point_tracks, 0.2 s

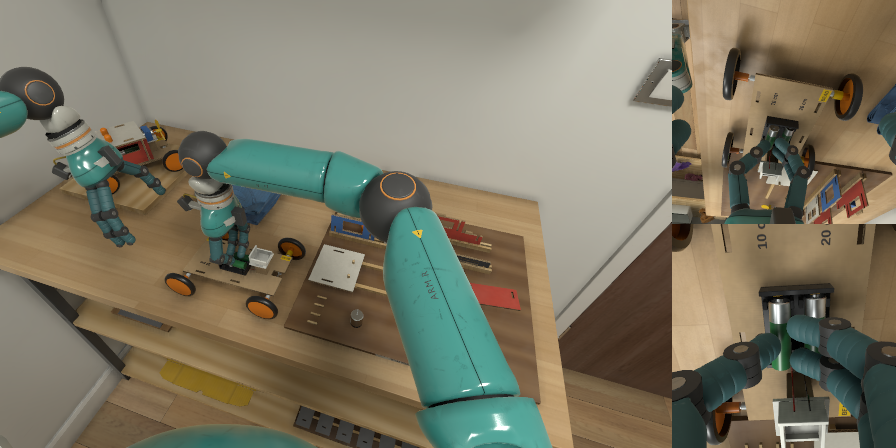R -206 62 700, -2 71 71, 28 -67 68, 4, tips 0 -11 145, 12 10 146, -12 11 146. L -363 -23 657, 32 70 64, 10 -70 71, 120, tips 0 69 145, 12 -68 147, -12 -67 147. Base. Camera 621, 3 -71 -71
0: (219.0, 209.6, 0.616)
1: (228.6, 258.4, 0.692)
2: (234.4, 249.6, 0.709)
3: (0.000, -0.011, 0.145)
4: (0.012, 0.010, 0.146)
5: (-0.012, 0.011, 0.146)
10: (91.8, 158.1, 0.580)
11: (157.9, 187.3, 0.707)
12: (120.5, 237.8, 0.608)
13: (0.000, 0.069, 0.145)
14: (0.012, -0.068, 0.147)
15: (-0.012, -0.067, 0.147)
base: (0.000, 0.000, 0.000)

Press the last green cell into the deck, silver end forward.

0: (218.9, 209.6, 0.616)
1: (228.7, 258.3, 0.692)
2: (234.3, 249.8, 0.708)
3: (0.000, -0.011, 0.146)
5: (-0.012, 0.010, 0.147)
10: (91.8, 158.1, 0.580)
11: (157.9, 187.3, 0.707)
12: (120.5, 237.9, 0.607)
15: (-0.012, -0.068, 0.147)
